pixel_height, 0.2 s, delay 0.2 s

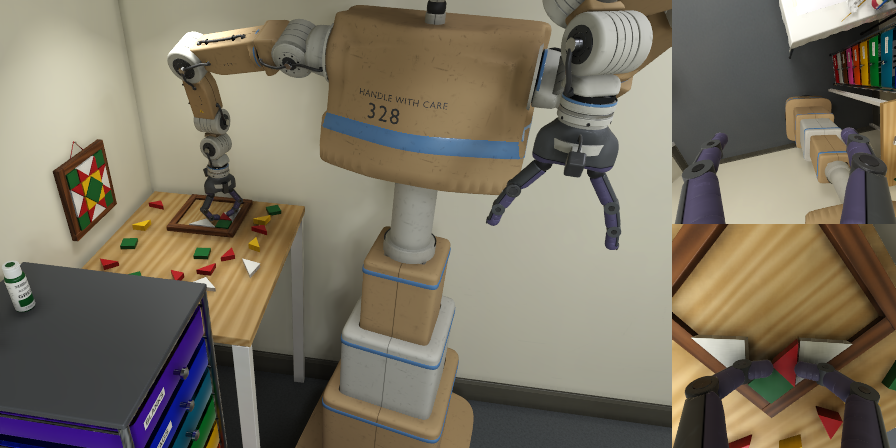R -315 819 1336, 0 100 0, 80 0 60, 21, tips 0 -19 130, 0 19 131. L 294 360 582, 0 100 0, -93 0 36, 126, tips 0 75 146, 0 -74 147. Base. Camera 840, 1 53 85, 100 -3 0

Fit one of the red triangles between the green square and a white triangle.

R222217021500500500508t500495500i500505500 L551227480 B500500500
